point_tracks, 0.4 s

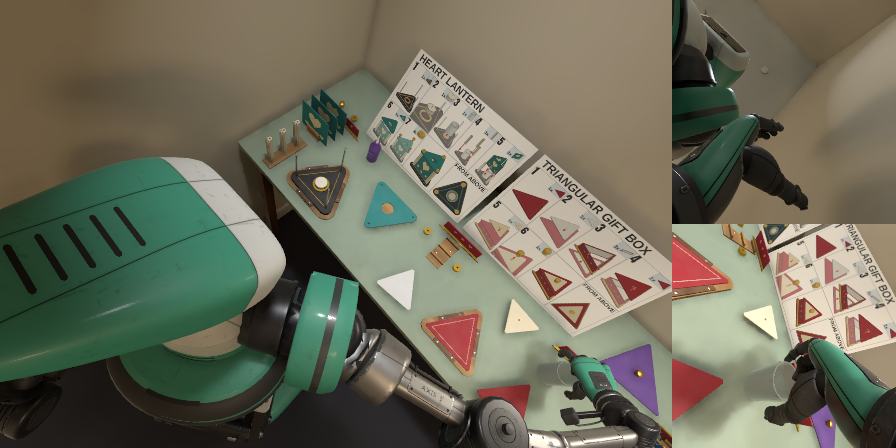R 570 372 861, 10 40 91, 8 -92 40, 51, tips 15 2 124, 15 91 125, 6 44 74, -10 40 66, -21 39 59. L -485 -67 742, -46 -84 -29, -68 12 73, 96, tips 15 12 123, 21 -106 124, 4 -106 125, -13 -107 122, -28 -104 102. Base. Camera 945, 10 -38 -92
0: (591.8, 372.2, 0.752)
1: (567.0, 388.4, 0.847)
2: (561.7, 357.5, 0.875)
3: (0.015, 0.002, 0.124)
4: (0.015, 0.091, 0.125)
5: (0.006, 0.044, 0.074)
6: (-0.010, 0.040, 0.066)
7: (-0.021, 0.039, 0.059)
10: (143.1, 238.3, 0.777)
11: (103.4, 196.7, 0.785)
12: (114.3, 186.7, 0.700)
13: (0.015, 0.012, 0.123)
14: (0.021, -0.106, 0.124)
15: (0.004, -0.106, 0.125)
16: (-0.013, -0.107, 0.122)
17: (-0.028, -0.104, 0.102)
base: (0.000, 0.000, 0.000)

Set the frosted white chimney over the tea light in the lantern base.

0: (592.0, 372.2, 0.751)
1: (566.6, 385.4, 0.849)
2: (562.3, 360.3, 0.872)
3: (0.015, 0.011, 0.124)
4: (0.015, 0.083, 0.125)
7: (-0.022, 0.039, 0.060)
10: (143.0, 238.3, 0.777)
11: (103.4, 196.6, 0.785)
12: (114.2, 186.6, 0.701)
